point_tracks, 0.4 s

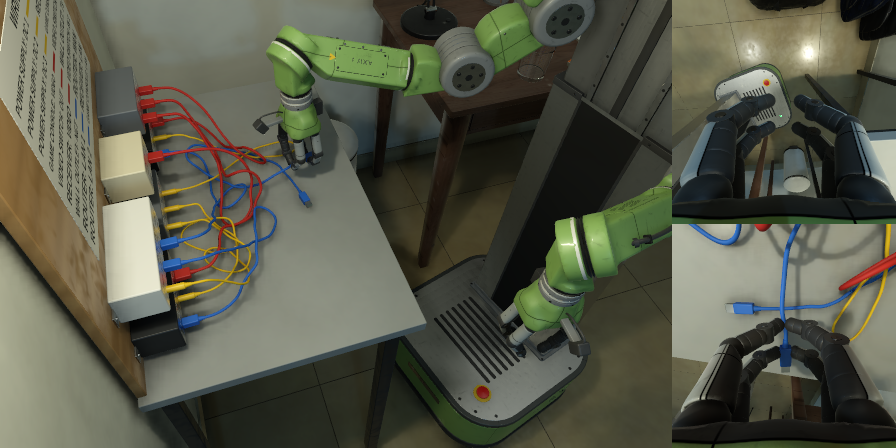R -74 -136 1112, 0 63 78, -53 -66 53, 0, tips 18 -6 147, 18 9 147, -18 13 145, -18 -10 145. L 314 186 867, -1 63 78, -98 15 -14, 20, tips 18 18 147, 18 -18 147, -18 -18 147, -18 18 147. Base. Camera 841, 0 -63 -78
0: (296.6, 113.0, 1.019)
1: (301.9, 161.0, 1.107)
2: (297.2, 155.4, 1.117)
3: (0.018, -0.006, 0.147)
4: (0.018, 0.009, 0.147)
5: (-0.018, 0.013, 0.145)
6: (-0.018, -0.010, 0.145)
10: (551.1, 299.4, 0.773)
11: (515.7, 339.3, 0.864)
12: (538.3, 334.9, 0.869)
13: (0.018, 0.018, 0.147)
14: (0.018, -0.018, 0.147)
15: (-0.018, -0.018, 0.147)
16: (-0.018, 0.018, 0.147)
base: (0.000, 0.000, 0.000)

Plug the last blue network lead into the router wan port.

0: (293.5, 109.4, 1.006)
1: (298.9, 158.5, 1.094)
2: (294.8, 152.5, 1.105)
3: (0.018, 0.037, 0.109)
4: (0.018, -0.045, 0.091)
5: (-0.018, -0.040, 0.096)
6: (-0.018, 0.041, 0.097)
10: (550.9, 299.4, 0.773)
11: (515.5, 339.4, 0.864)
12: (538.2, 334.9, 0.869)
13: (0.018, 0.017, 0.147)
15: (-0.018, -0.017, 0.147)
